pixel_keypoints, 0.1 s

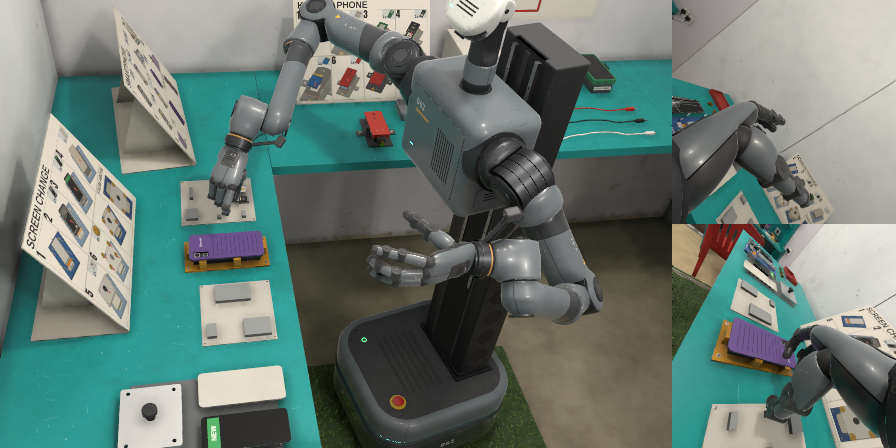R -254 -42 1618, -21 78 59, -26 54 -80, 36, tips 17 7 120, 27 76 109, 6 44 75, -13 40 66. L 97 19 1144, -85 -46 26, 50 -56 66, 96, tips 17 13 122, 29 -106 123, 6 -107 125, -18 -107 121. Base. Camera 1164, 7 -73 -68

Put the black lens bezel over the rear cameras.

R402403508398460503388472508t500510489i500498500m500500501r500500499 B500500500
